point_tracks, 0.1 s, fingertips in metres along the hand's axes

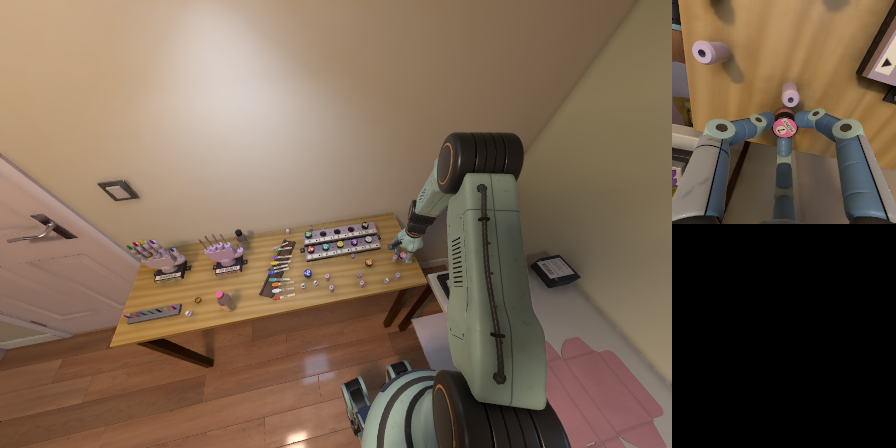R 272 123 917, 0 63 77, 6 -77 63, 24, tips 0 -20 146, 19 11 146, -16 10 146. Base. Camera 1506, 0 -63 -77
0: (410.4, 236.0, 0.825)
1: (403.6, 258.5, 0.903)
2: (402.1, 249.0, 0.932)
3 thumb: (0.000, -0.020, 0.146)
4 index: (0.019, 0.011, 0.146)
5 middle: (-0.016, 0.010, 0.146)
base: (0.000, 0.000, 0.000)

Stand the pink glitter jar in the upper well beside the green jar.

0: (410.2, 232.3, 0.818)
1: (403.1, 253.6, 0.901)
2: (402.1, 247.2, 0.920)
3 thumb: (0.000, -0.012, 0.143)
4 index: (0.009, 0.005, 0.142)
5 middle: (-0.006, 0.003, 0.142)
